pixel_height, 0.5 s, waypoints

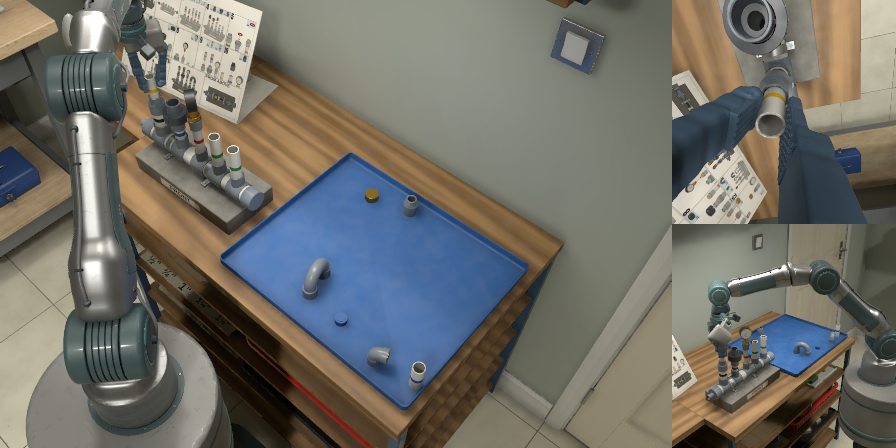R -419 966 1186, 1 100 0, -94 1 -33, 20. Base. Camera 1209, 1 78 63, 100 -1 0

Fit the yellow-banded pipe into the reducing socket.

R147088230500500501480 B500500500
